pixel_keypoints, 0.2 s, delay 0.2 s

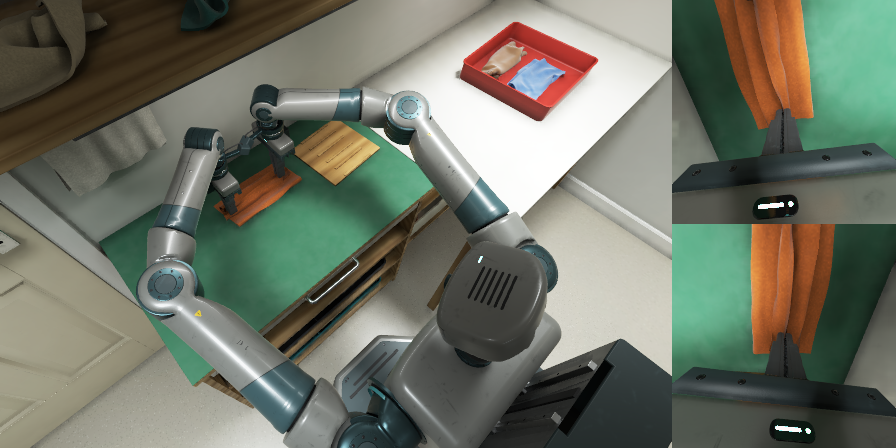R -170 -157 1126, -1 52 85, -67 -64 38, 3. L -296 -44 1055, -1 52 85, 67 64 -38, 2. Base. Camera 903, 0 -52 -85

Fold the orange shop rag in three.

R438380503446426501440418504 L384438503398482502392472505 B500500500
